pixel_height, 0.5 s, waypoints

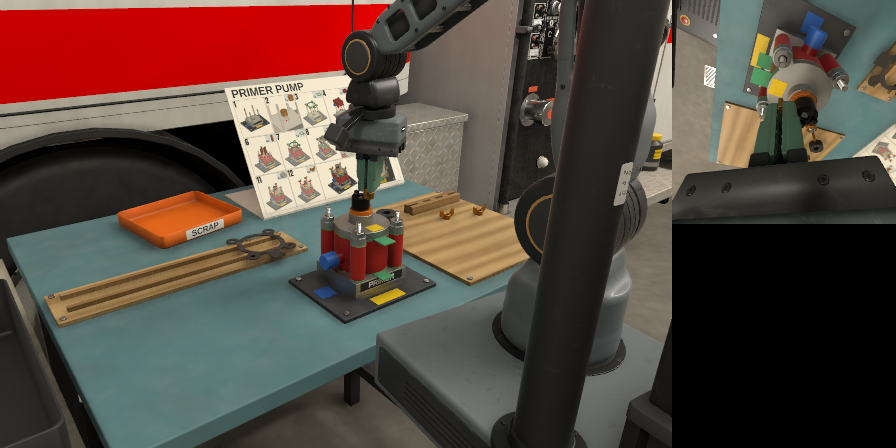R 54 278 819, 0 100 1, -93 -1 36, 3. Base. Camera 466, 0 39 92, 100 -1 0

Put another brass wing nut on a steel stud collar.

R358198170499470500497 B500500500
